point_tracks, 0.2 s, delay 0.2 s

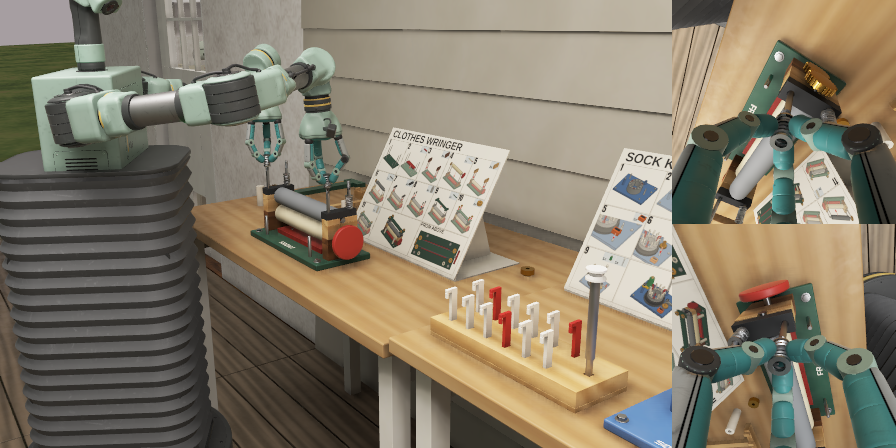R -24 -102 1632, 10 96 26, -97 4 24, 10, tips 0 -16 144, 10 4 144, -11 5 144. L -177 -171 1880, 4 99 15, -3 -14 99, 12, tips 0 13 145, 12 -7 146, -12 -7 145. Base. Camera 566, -3 -96 -28
0: (318.7, 123.2, 1.602)
1: (330.9, 176.6, 1.629)
2: (317.9, 177.3, 1.636)
3: (0.000, -0.016, 0.144)
4: (0.010, 0.004, 0.144)
5: (-0.011, 0.005, 0.144)
10: (263.5, 108.8, 1.862)
11: (266.2, 155.8, 1.895)
12: (265.4, 156.5, 1.864)
13: (0.000, 0.013, 0.145)
14: (0.012, -0.007, 0.146)
15: (-0.012, -0.007, 0.145)
base: (0.000, 0.000, 0.000)

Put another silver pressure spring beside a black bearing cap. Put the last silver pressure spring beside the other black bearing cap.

0: (319.6, 139.0, 1.611)
1: (333.3, 191.9, 1.637)
2: (315.8, 192.5, 1.647)
3: (-0.001, 0.017, 0.120)
4: (-0.004, -0.017, 0.129)
5: (0.010, -0.017, 0.124)
10: (264.3, 122.4, 1.873)
11: (266.9, 169.1, 1.900)
12: (266.4, 169.7, 1.880)
13: (0.001, 0.003, 0.140)
14: (-0.006, 0.002, 0.135)
15: (0.003, -0.001, 0.137)
